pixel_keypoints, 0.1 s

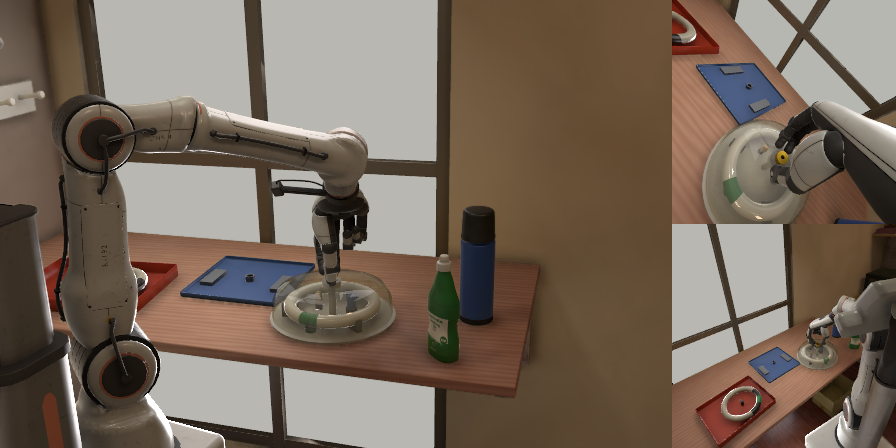R -12 91 1521, 3 95 31, -6 -31 95, 32, tips 21 40 176, 34 93 178, 9 93 178, -14 57 94, -30 55 84. Base. Camera 1433, -3 -95 -31

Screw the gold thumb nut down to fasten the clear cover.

R492479501499574500487560501t500500500i500500500m500499500r500500500l500500500 B500500500
